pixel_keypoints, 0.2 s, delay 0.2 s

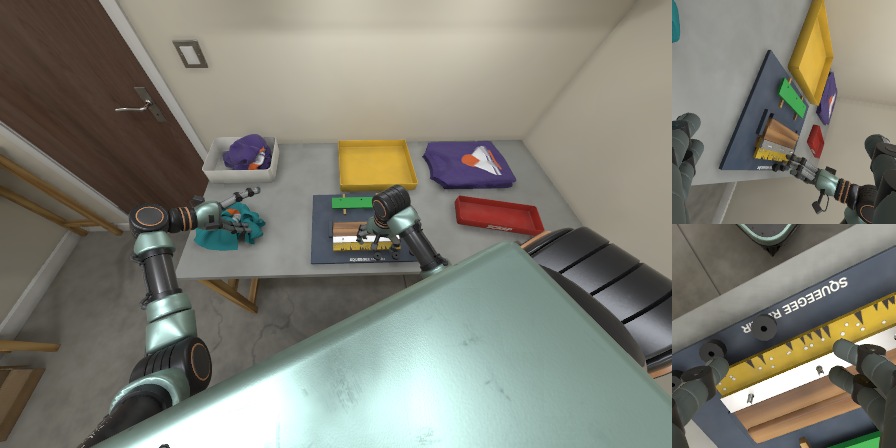R 135 65 752, 0 50 86, -93 -31 18, 82, tips 0 -54 146, 12 47 146, -12 44 145. L -257 -39 669, 70 -16 70, 41 -71 -57, 126, tips 0 75 145, 12 -74 147, -12 -74 147. Base. Camera 1554, 0 -53 -85

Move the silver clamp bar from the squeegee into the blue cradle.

R542497510544533507527512514t500514493i500480484m500486485 L370487500419450500409505500 B500500500
